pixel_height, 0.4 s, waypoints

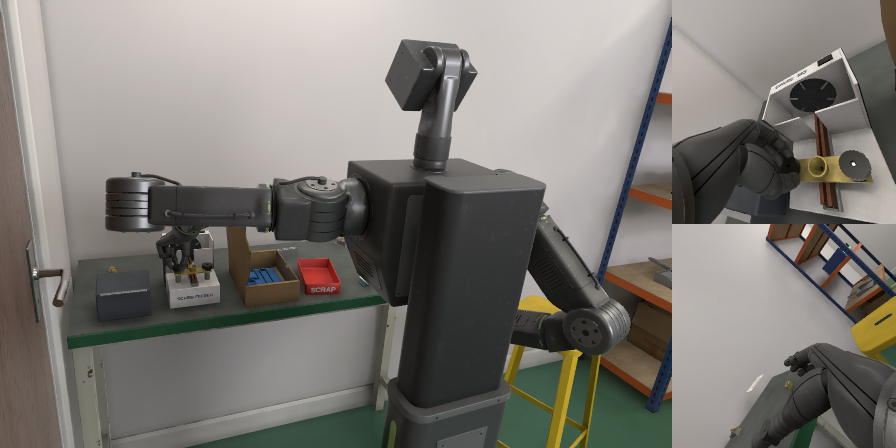R 333 564 1223, -64 -5 76, 77 -4 64, 81, tips 13 -10 103, 18 89 104, 3 90 105, -11 90 102, -24 88 86. L -355 550 1126, 2 100 0, 82 -2 -57, 16, tips 13 -25 104, 20 -55 105, 4 -54 105, -8 -35 48, -18 -35 43. Base. Camera 653, 3 34 94, 100 -8 0

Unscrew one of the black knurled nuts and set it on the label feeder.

R440272090500500500500i500500500r500500500 L177263105500405502485t500485495i499507498m501508496r499498498l500500500 B500500500
